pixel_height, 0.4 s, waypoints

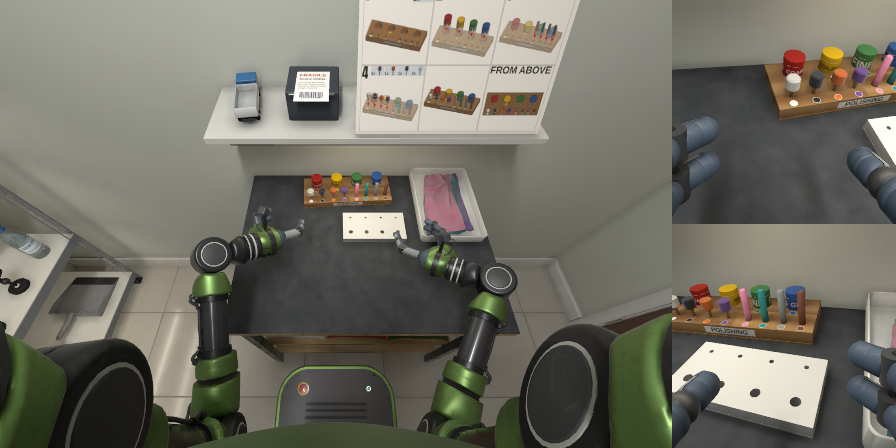R 214 661 400, -32 31 89, 94 0 34, 77, tips 0 -48 146, 12 47 147, -12 46 147. L -143 640 426, 22 50 84, 97 0 -26, 77, tips 0 48 146, 12 -47 147, -12 -47 147. Base. Head 0 57. Camera 787, 0 84 54, 100 0 0

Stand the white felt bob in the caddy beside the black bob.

done
